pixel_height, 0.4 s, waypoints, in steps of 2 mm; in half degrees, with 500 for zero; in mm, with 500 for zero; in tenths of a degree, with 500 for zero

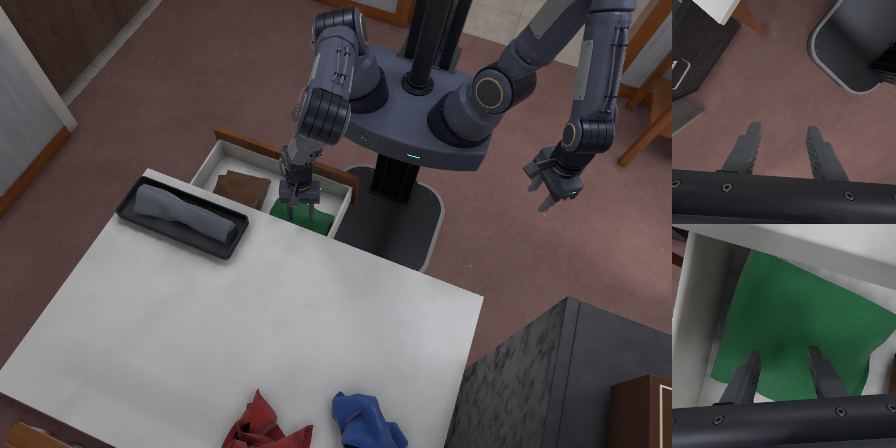R -46 1223 678, 3 97 -24, -100 3 2, 47. L 508 917 571, 0 100 0, -24 0 97, 45. Base. Camera 1940, 4 88 47, 100 -5 0

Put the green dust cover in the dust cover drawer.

R305221353512533500503 L538196511 B500500500
